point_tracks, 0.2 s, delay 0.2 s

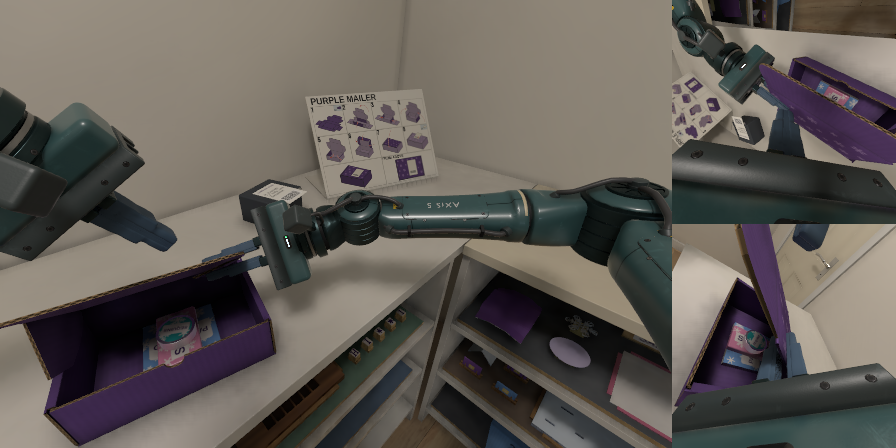R -164 59 402, -94 33 -5, -33 -94 2, 8. L -181 13 302, 34 47 81, -71 70 -11, 0. Base. Camera 394, 0 -85 -52
0: (298.1, 237.4, 0.408)
1: (217.8, 276.0, 0.402)
2: (211.2, 256.4, 0.402)
10: (16.0, 159.0, 0.204)
11: (151.0, 242.2, 0.300)
12: (166.2, 228.5, 0.303)
base: (0.000, 0.000, 0.000)

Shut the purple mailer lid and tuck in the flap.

0: (298.3, 238.4, 0.409)
1: (217.9, 275.9, 0.403)
2: (212.2, 258.8, 0.404)
10: (116.1, 193.2, 0.220)
11: (211.9, 263.8, 0.316)
12: (226.2, 250.8, 0.319)
